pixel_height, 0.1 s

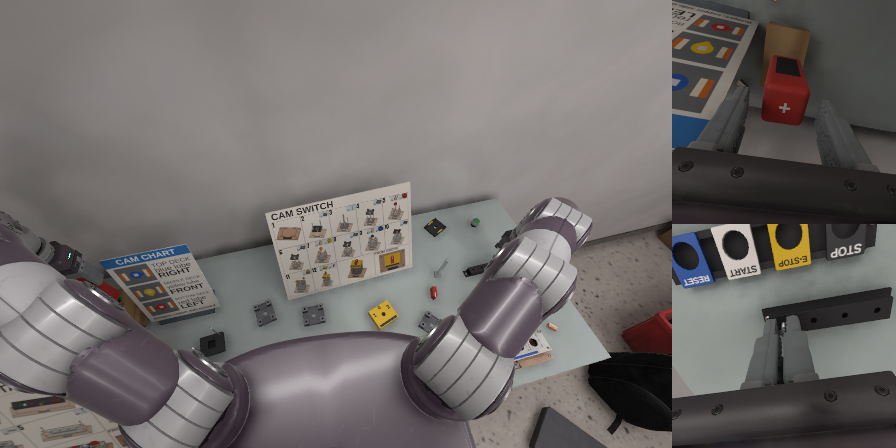R 534 841 436, 1 100 0, -97 1 -24, 8. L -615 658 283, 0 100 0, -96 0 -26, 64. Base. Camera 891, 0 82 57, 100 0 0

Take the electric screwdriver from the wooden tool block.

R501260049500500500492 L089286202501500500500 B500500500
